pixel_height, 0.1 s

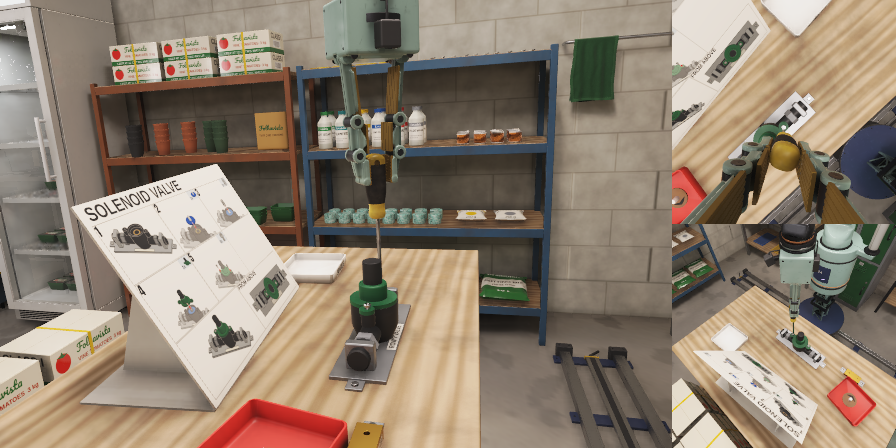R 57 95 760, 0 100 0, 92 0 38, 32. Camera 362, -1 23 97, 100 6 0

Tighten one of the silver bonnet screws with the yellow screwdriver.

R376167266500460500469
